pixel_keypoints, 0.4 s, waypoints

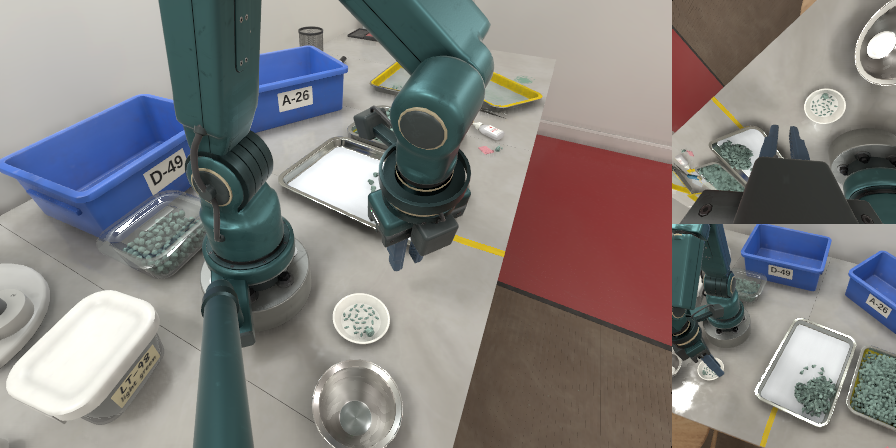R 84 39 415, 10 48 87, -92 37 -11, 15. Camera 1161, 0 -73 -69

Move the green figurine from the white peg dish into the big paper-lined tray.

R549510515551606476524624457
